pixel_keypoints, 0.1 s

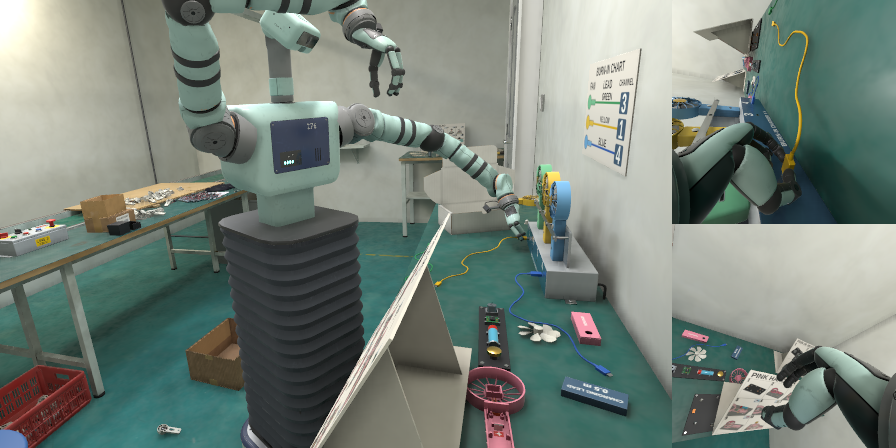R 92 -250 767, 7 96 27, 54 19 -82, 35, tips 12 15 104, 18 63 106, 4 63 105. L 614 49 1344, 54 84 6, 35 -29 89, 5, tips 14 -26 90, 16 -50 93, 6 -38 52. Base. Camera 485, -7 -96 -27

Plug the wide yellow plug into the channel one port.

R547194499541301496558297502t500500500i500500500 L667475500685520497684522504t501480488i503519486m500500500 B500500500
